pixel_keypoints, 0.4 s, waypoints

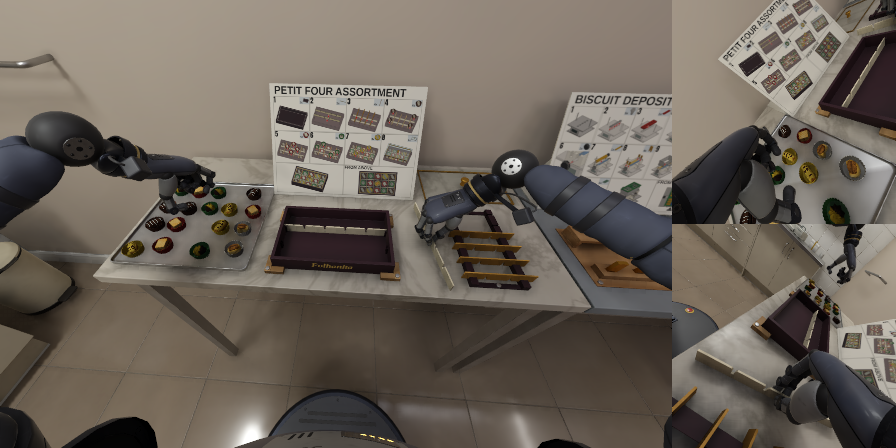R 237 36 590, 0 67 74, -100 -1 1, 0, tips 15 40 124, 24 52 125, 6 54 125, -10 40 63, -21 39 57. L -312 -50 533, 0 67 74, -48 65 -59, 29, tips 16 -16 107, 16 -77 108, 6 -44 74, -10 -40 66, -21 -39 60. Base. Head 2 48. Camera 484, 0 -67 -74

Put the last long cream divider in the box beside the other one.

R611464492t502516494i497492497m499493496r500500496l501501497 L334395500353474504369457496t500500500i500500500m500500499r500500500l500500500
